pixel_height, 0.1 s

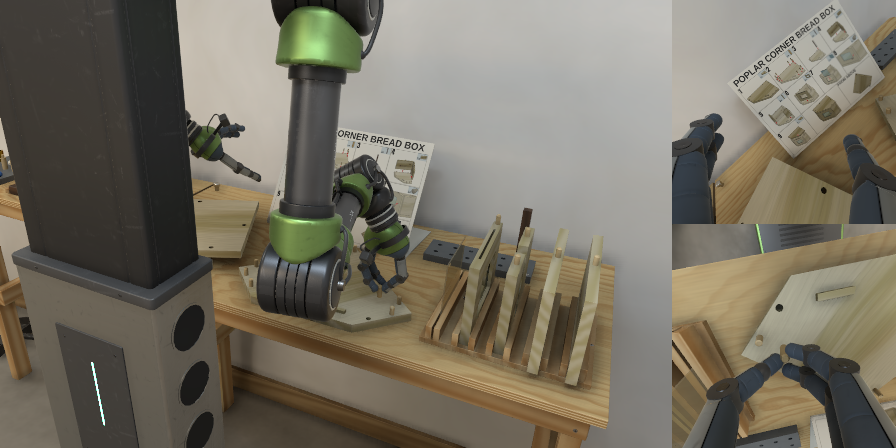R 108 587 988, -1 98 18, -86 -10 50, 0, tips 0 -9 146, 12 10 147, -12 5 145. L -210 422 1319, 67 40 63, 39 54 -75, 126, tips 0 75 145, 12 -74 147, -12 -74 147. Base. Camera 654, 1 42 91, 100 -2 0

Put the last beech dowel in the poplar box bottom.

R371292061484458495500t500504498i500493497m500500500 L245152233 B500500500
